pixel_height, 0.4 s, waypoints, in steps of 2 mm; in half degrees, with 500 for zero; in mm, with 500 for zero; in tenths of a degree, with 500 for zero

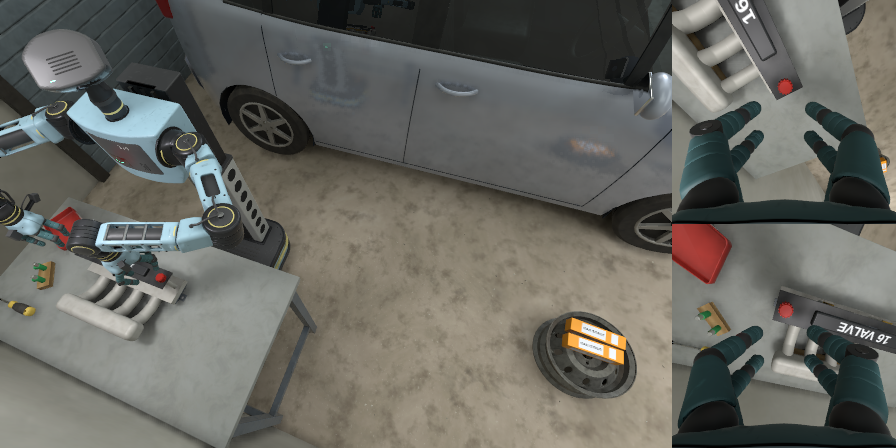R -945 876 447, 0 100 0, 100 0 -6, 45, tips 19 -29 131, 19 32 131, -19 32 131, -19 -32 131. L -623 876 334, 0 100 0, 75 0 66, 45, tips 19 30 131, 19 -32 132, -19 -32 132, -19 32 132. Base. Camera 1950, -6 88 47, 100 6 0

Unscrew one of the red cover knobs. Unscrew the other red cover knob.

R060241522500500500493t500501500i500496500m500496500r500503500 L147273522500500500494t500498500i500504500m500504500r500496500 B500500500
